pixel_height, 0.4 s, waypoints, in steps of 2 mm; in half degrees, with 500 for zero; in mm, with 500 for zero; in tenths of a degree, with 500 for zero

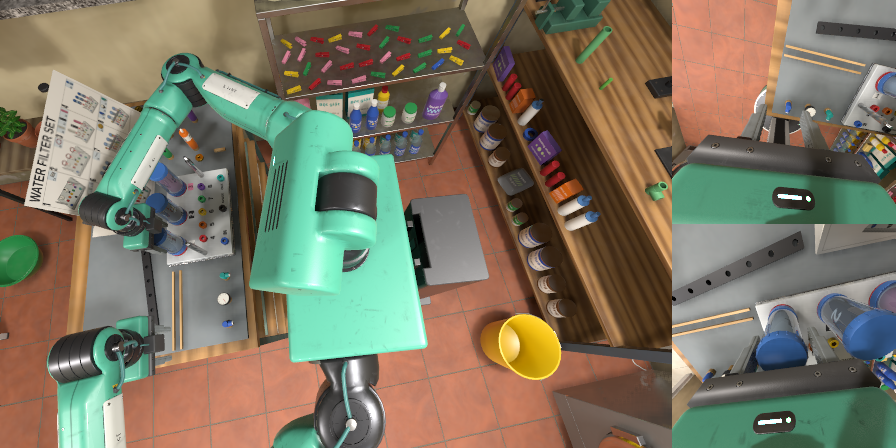R -500 802 227, 0 100 0, -14 0 99, 69. L -389 706 -45, 0 100 0, -21 0 98, 50. Base. Camera 1836, -1 95 31, 100 1 0

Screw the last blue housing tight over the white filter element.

R161237517500500500478 L163344565 B500500500
